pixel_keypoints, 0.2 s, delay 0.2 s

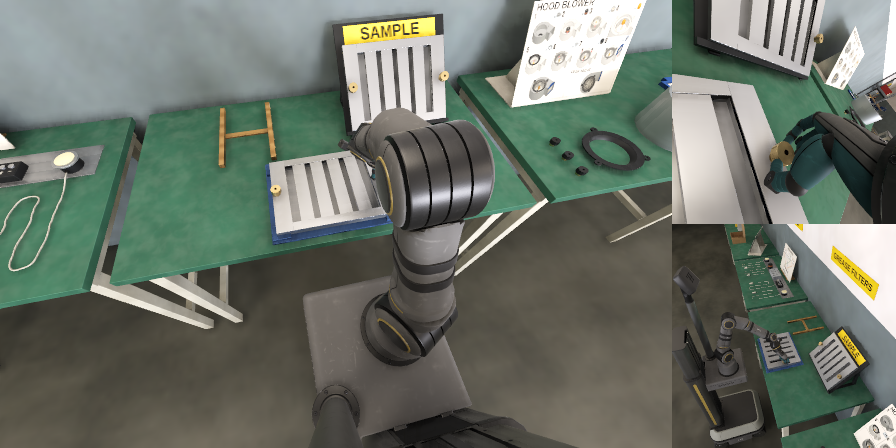R 131 -142 730, -2 50 86, 74 -58 35, 13, tips 15 22 91, 15 56 92, 6 38 53. Base. Camera 603, 0 -50 -86

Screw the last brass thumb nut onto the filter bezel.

R553376499541424508548425490t501506498i501491496m500500500 B500500500
